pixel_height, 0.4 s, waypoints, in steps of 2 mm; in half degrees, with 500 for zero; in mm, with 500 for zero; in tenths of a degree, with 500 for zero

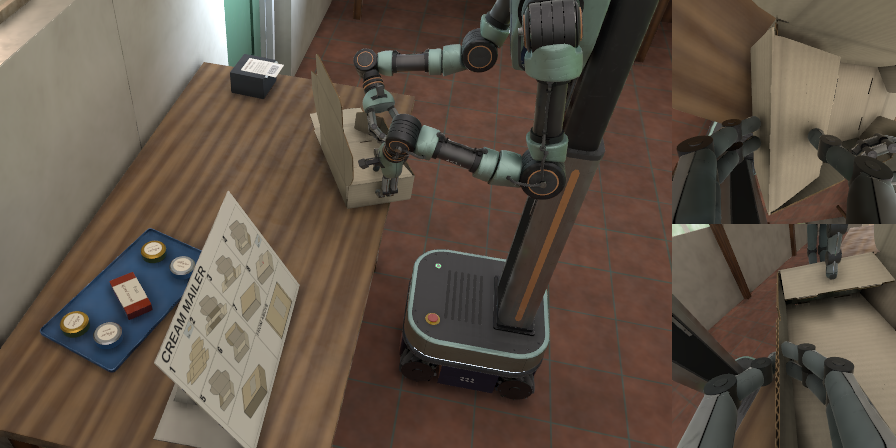R 203 1105 1480, 28 50 -82, -96 12 -26, 0, tips 0 -8 144, 12 4 146, -12 7 146. L 167 1093 1290, -12 91 40, -25 -42 87, 50, tips 0 34 146, 12 -32 147, -12 -32 146. Base. Camera 1944, 3 70 72, 100 -5 0

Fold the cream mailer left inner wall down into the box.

R389139418500500500500t500525484i500483492m500481491 L378182417473500491501t500499499i500500500m500500500 B500500500
